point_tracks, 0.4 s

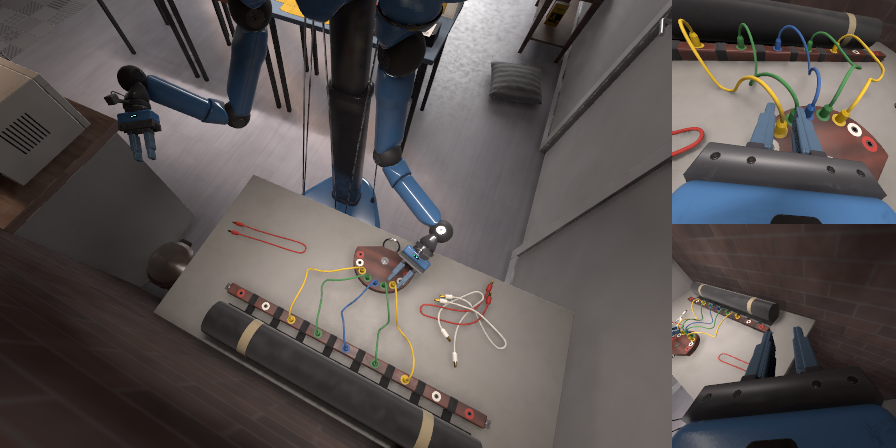R -552 -197 883, 16 99 0, -99 16 -6, 27. L 198 191 1024, -65 75 11, -69 -65 32, 26. Base. Camera 1080, -1 -43 -90
0: (137.4, 113.9, 0.884)
1: (152.2, 153.7, 0.885)
2: (135.4, 156.1, 0.882)
10: (418.6, 253.7, 1.011)
11: (389.0, 275.3, 1.032)
12: (399.5, 285.1, 1.017)
base: (0.000, 0.000, 0.000)

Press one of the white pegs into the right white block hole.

0: (137.5, 114.0, 0.884)
1: (152.2, 153.7, 0.885)
2: (135.4, 156.1, 0.882)
10: (422.6, 249.4, 1.009)
11: (392.9, 271.1, 1.031)
12: (403.4, 280.8, 1.016)
